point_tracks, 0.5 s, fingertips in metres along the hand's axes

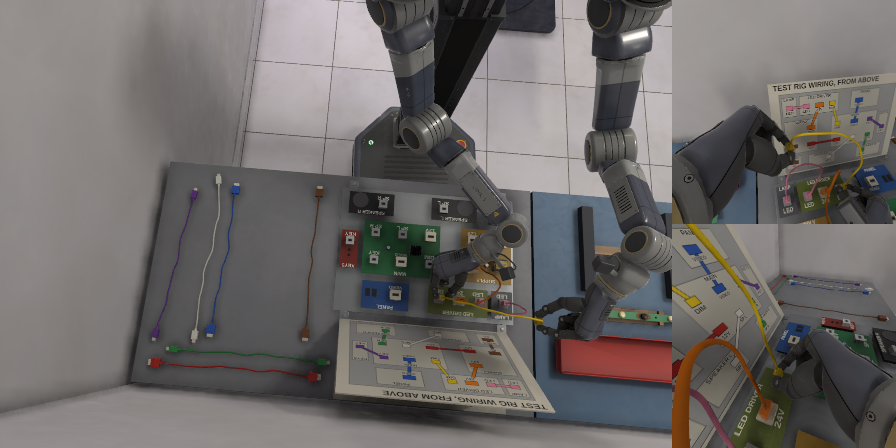R 257 173 1140, -10 77 63, -100 -8 -5, 4, tips 16 32 125, 16 56 126, 7 45 63, -10 43 56, -22 42 51. L 416 196 936, -60 21 77, -3 -97 24, 3, tips 16 -34 124, 16 -58 126, 7 -46 62, -10 -43 56, -22 -42 51. Base. Camera 1206, 1 -24 -97
0: (452.6, 258.2, 1.065)
1: (444.8, 294.0, 1.141)
2: (435.3, 293.3, 1.140)
3 thumb: (0.016, 0.032, 0.125)
4 index: (0.016, 0.056, 0.126)
5 middle: (0.007, 0.045, 0.063)
6 ring: (-0.010, 0.043, 0.056)
7 little: (-0.022, 0.042, 0.051)
10: (604.3, 317.4, 0.844)
11: (541.1, 314.8, 0.939)
12: (542.7, 326.4, 0.934)
13 thumb: (0.016, -0.034, 0.124)
14 index: (0.016, -0.058, 0.126)
15 middle: (0.007, -0.046, 0.062)
16 ring: (-0.010, -0.043, 0.056)
17 little: (-0.022, -0.042, 0.051)
base: (0.000, 0.000, 0.000)

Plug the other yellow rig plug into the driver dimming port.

0: (454.0, 258.7, 1.069)
1: (445.4, 294.4, 1.145)
2: (437.4, 293.8, 1.144)
3 thumb: (0.017, 0.041, 0.122)
4 index: (0.018, 0.047, 0.123)
10: (604.2, 317.4, 0.844)
11: (541.2, 315.5, 0.939)
12: (542.5, 325.7, 0.934)
13 thumb: (0.017, -0.043, 0.121)
14 index: (0.017, -0.048, 0.122)
